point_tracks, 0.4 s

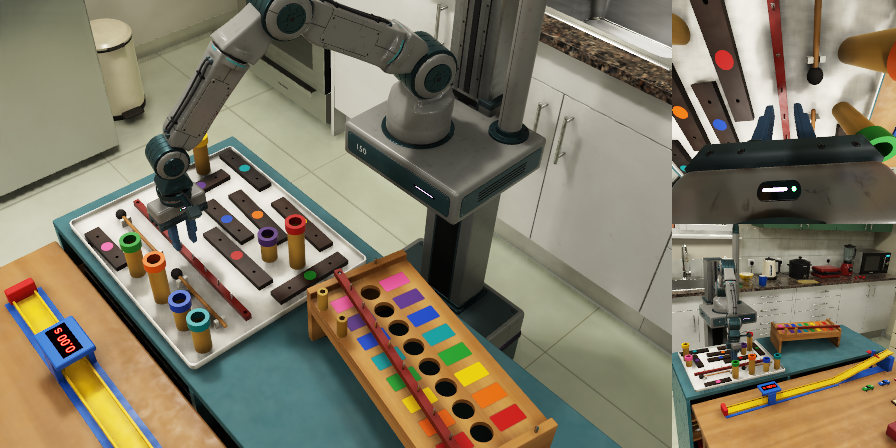R -319 34 1609, 1 73 69, -77 45 -46, 28. Base. Camera 1181, 0 -73 -68
0: (174.8, 196.4, 1.526)
1: (193.2, 234.0, 1.620)
2: (173.7, 244.3, 1.598)
base: (0.000, 0.000, 0.000)

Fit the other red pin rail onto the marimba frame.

0: (175.9, 199.2, 1.532)
1: (194.1, 236.6, 1.625)
2: (174.7, 246.8, 1.603)
